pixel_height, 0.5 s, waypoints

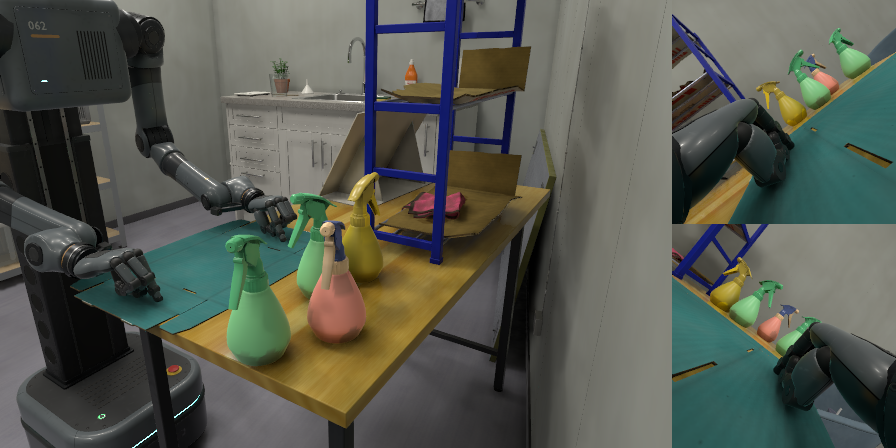R -330 400 744, 64 72 -26, 67 -69 -27, 0, tips 23 44 81, 24 48 124, 6 44 75, -13 40 67. L -128 401 1038, 49 72 -50, -50 70 52, 0, tips 23 -44 81, 24 -49 125, 6 -44 75, -13 -40 67. Base. Camera 413, 0 34 94, 100 1 0

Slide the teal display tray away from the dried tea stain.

R130292010500500501500t500500500i499492497m500500500r500500500 L264234007501500501500t500499500i500506497m500500500r500500500 B500500500
